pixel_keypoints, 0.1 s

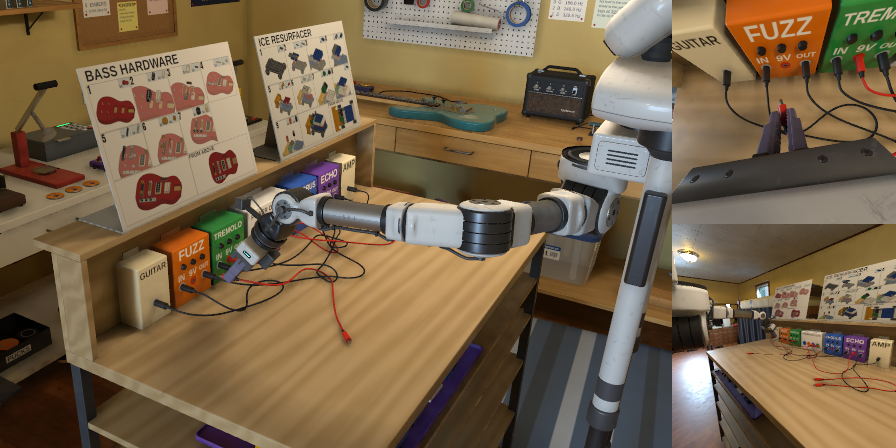R -214 103 1422, -60 61 51, 36 -36 86, 10. Base. Camera 1600, 3 -92 -39

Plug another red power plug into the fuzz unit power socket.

R412536512381587521387581514 B500500500
